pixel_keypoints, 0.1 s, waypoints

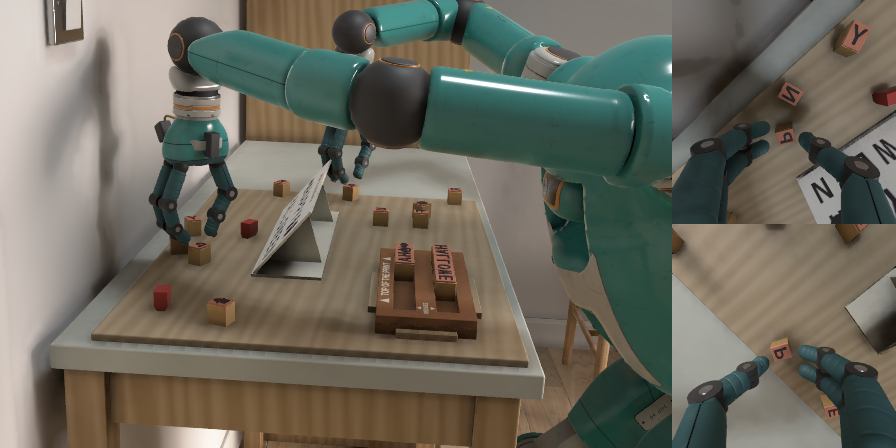R 22 -90 1479, -3 96 28, -67 18 -72, 31, tips 0 -25 146, 12 24 146, -12 23 146. L -185 5 1133, -6 96 28, 74 -15 66, 31, tips 0 25 146, 12 -23 146, -12 -23 146. Base. Camera 382, 3 -96 -28

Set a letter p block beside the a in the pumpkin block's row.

R514316499522417500501424498t500500500i500500500m500500500 L363390506375518505346527508t500500500i500500500m500500500 B500500500
